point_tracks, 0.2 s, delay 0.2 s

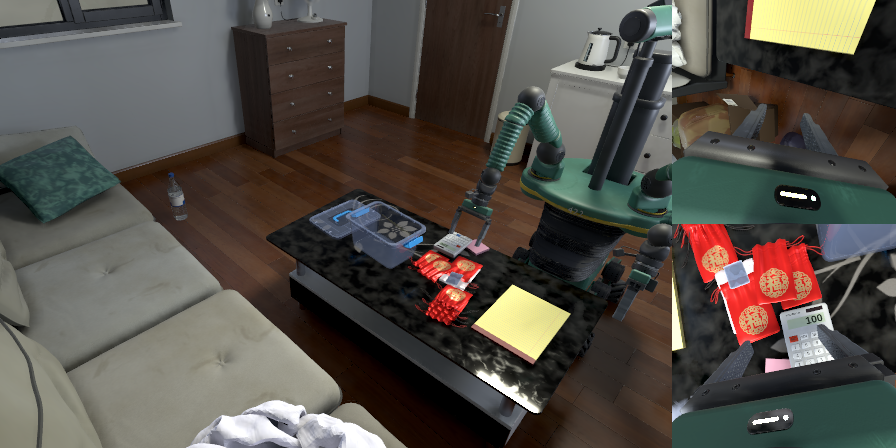R 518 53 1726, -32 91 25, -69 -40 61, 110. L 858 275 1294, -35 92 19, 61 7 79, 60. Base. Camera 1238, 0 -83 -55
0: (475.3, 208.8, 1.696)
1: (477.8, 243.2, 1.687)
2: (449.8, 229.6, 1.765)
10: (637.9, 278.4, 1.271)
11: (619.8, 312.5, 1.325)
12: (617.4, 315.1, 1.263)
base: (0.000, 0.000, 0.000)

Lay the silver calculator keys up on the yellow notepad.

0: (463.6, 206.9, 1.720)
1: (466.7, 240.8, 1.717)
2: (439.8, 227.5, 1.796)
10: (637.6, 278.1, 1.272)
11: (619.7, 312.4, 1.326)
12: (617.3, 314.9, 1.263)
